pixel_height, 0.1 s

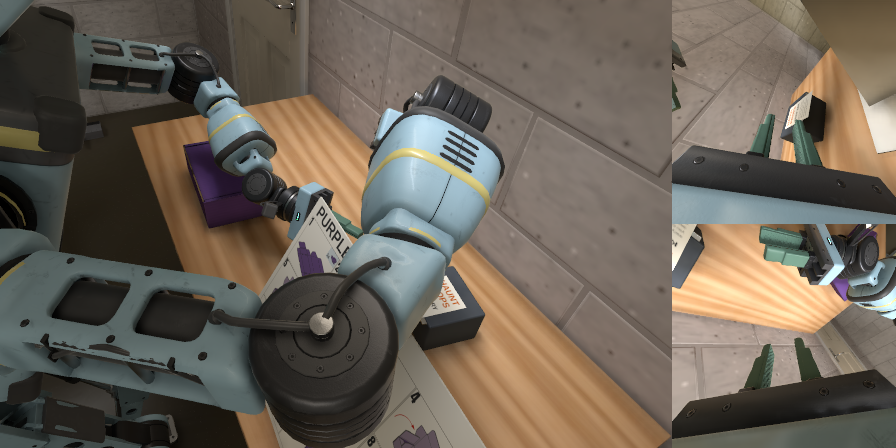R 117 376 578, -10 72 69, -96 -26 13, 30. L 60 536 550, 82 7 -57, -21 96 -18, 26. Base. Camera 677, 4 67 74, 100 -6 0

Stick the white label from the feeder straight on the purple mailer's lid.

R395157302 L373261133519485488500 B500500500
